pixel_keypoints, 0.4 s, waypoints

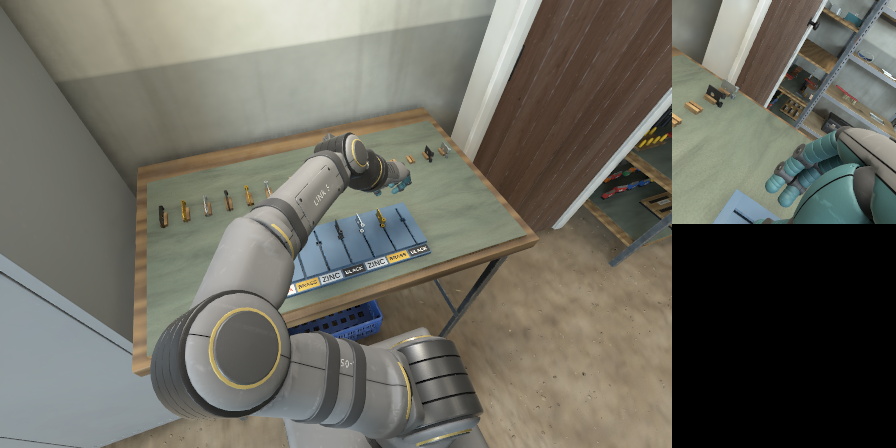R 102 -71 678, 0 36 93, 95 -30 12, 20, tips 13 23 105, 20 56 105, 5 56 105. Base. Camera 623, 0 -61 -79

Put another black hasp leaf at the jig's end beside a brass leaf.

R561296360525354384541348393t500500500i500500500m500500500 B500500500
